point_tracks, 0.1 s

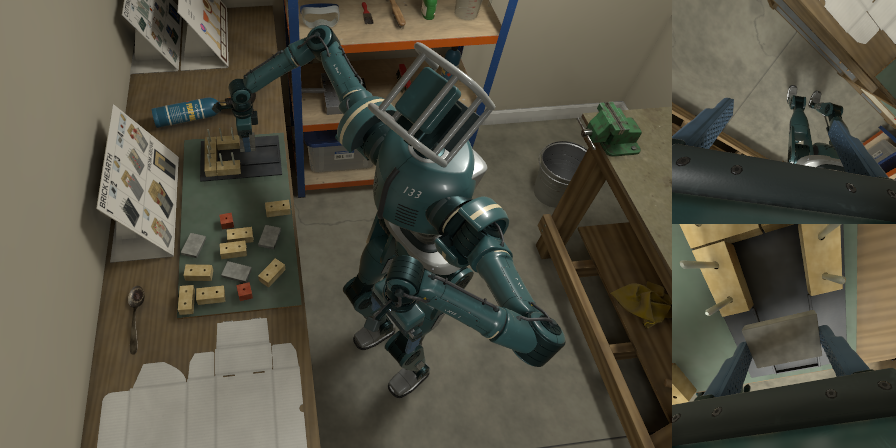R -303 -288 1915, -2 60 80, -13 -80 59, 77. L 123 220 1210, -2 59 80, -56 -67 48, 110. Base. Camera 1478, 2 -59 -80
0: (242.0, 111.9, 1.819)
1: (246.6, 148.7, 1.887)
2: (245.7, 128.6, 1.944)
10: (398.3, 298.0, 1.113)
11: (374.2, 302.7, 1.241)
12: (410.9, 348.7, 1.178)
base: (0.000, 0.000, 0.000)

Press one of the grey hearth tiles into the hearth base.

0: (242.8, 117.2, 1.836)
1: (247.2, 152.3, 1.908)
2: (246.4, 134.2, 1.959)
10: (398.3, 298.1, 1.113)
11: (374.3, 302.7, 1.241)
12: (411.0, 348.8, 1.178)
